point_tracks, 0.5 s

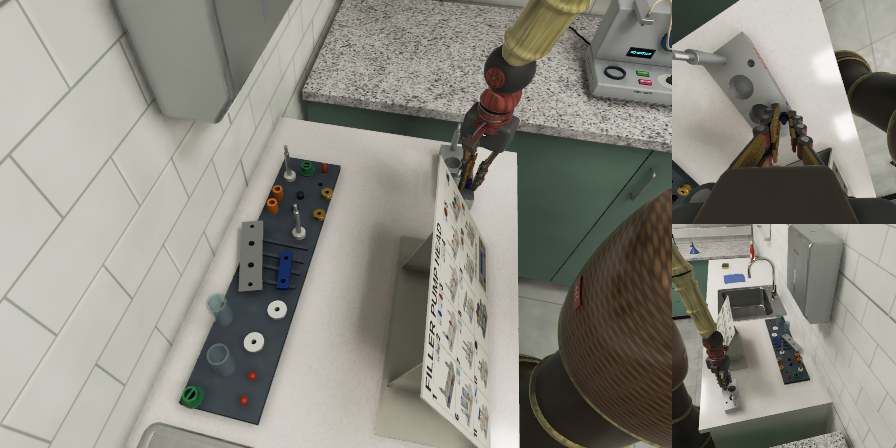R 295 -96 957, 1 59 80, 80 48 -36, 12. Base. Camera 779, -1 -59 -81
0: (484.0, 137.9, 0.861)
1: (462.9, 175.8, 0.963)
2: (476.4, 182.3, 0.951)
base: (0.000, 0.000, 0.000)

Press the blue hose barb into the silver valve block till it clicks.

0: (482.9, 143.0, 0.870)
1: (464.7, 181.2, 0.970)
2: (472.9, 185.3, 0.963)
